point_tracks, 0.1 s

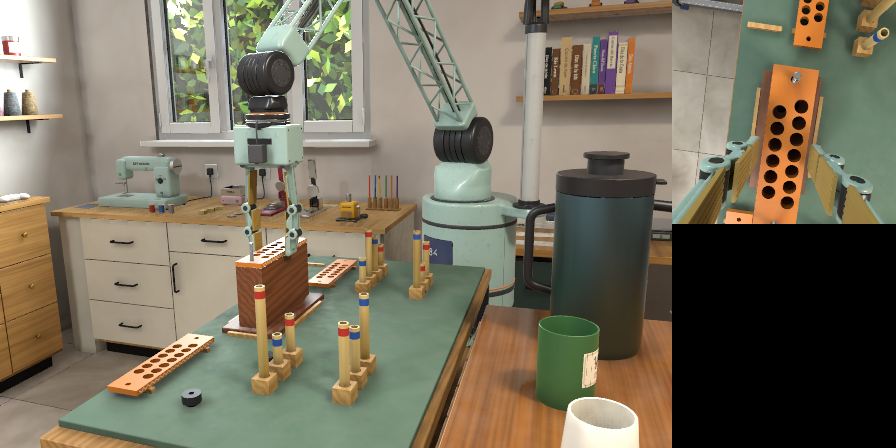R -130 37 1218, 2 98 20, 94 5 -34, 66. Base. Camera 453, -3 -98 -20
0: (269.7, 183.5, 1.194)
1: (253.9, 239.6, 1.233)
2: (291.1, 242.1, 1.203)
base: (0.000, 0.000, 0.000)

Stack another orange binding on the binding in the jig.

0: (269.6, 180.4, 1.192)
1: (253.7, 236.7, 1.231)
2: (291.0, 239.1, 1.202)
